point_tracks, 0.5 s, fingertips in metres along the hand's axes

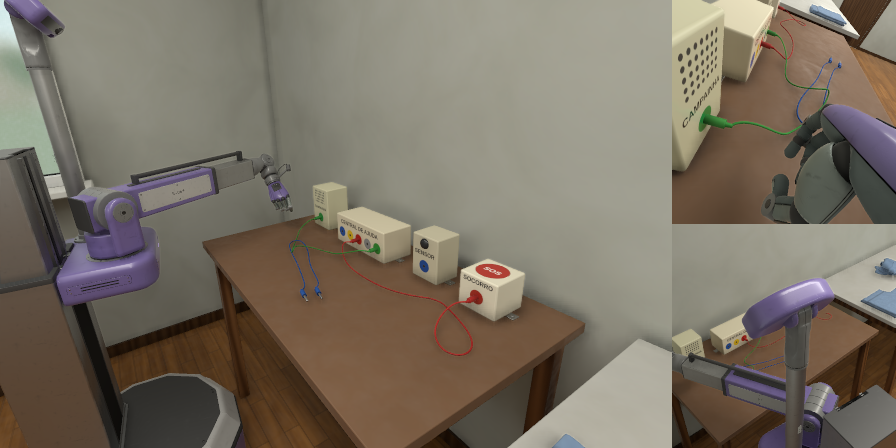R -189 -53 1548, 32 84 44, 31 34 -89, 7, tips 17 30 104, 18 66 105, 6 36 86, -9 31 78, -18 32 70. Base. Camera 549, -5 -94 -34
0: (278.7, 184.9, 1.496)
1: (289.1, 209.4, 1.560)
2: (290.4, 211.3, 1.536)
3 thumb: (0.017, 0.030, 0.104)
4 index: (0.018, 0.066, 0.105)
5 middle: (0.006, 0.036, 0.086)
6 ring: (-0.009, 0.031, 0.078)
7 little: (-0.018, 0.032, 0.070)
base: (0.000, 0.000, 0.000)

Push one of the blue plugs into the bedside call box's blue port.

0: (282.6, 194.4, 1.387)
1: (294.7, 221.0, 1.443)
2: (293.9, 223.7, 1.419)
3 thumb: (0.018, 0.029, 0.104)
5 middle: (0.006, 0.037, 0.087)
6 ring: (-0.009, 0.031, 0.077)
